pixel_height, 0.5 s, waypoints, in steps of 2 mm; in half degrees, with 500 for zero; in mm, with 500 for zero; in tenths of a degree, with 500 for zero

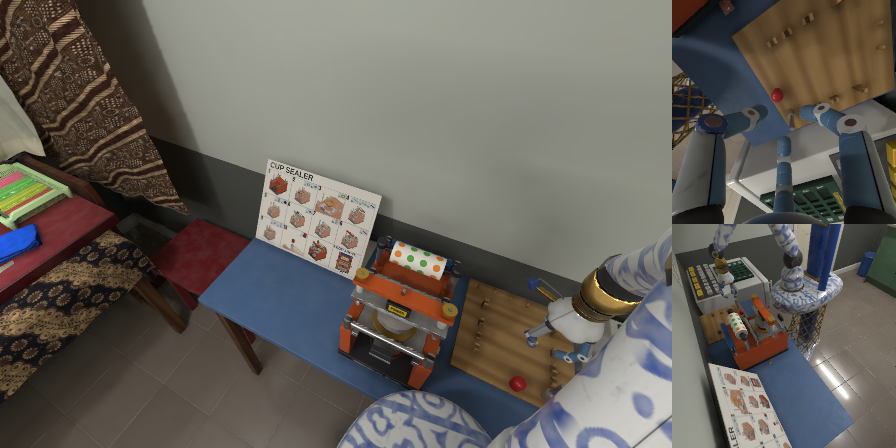R 461 645 259, -1 100 0, 100 1 8, 43, tips 0 -30 146, 25 15 146, -25 15 147. Base. Camera 1604, 0 72 69, 100 0 0

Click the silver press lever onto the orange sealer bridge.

R575380451500483499500t500500500i500500500m500500500 B500500500
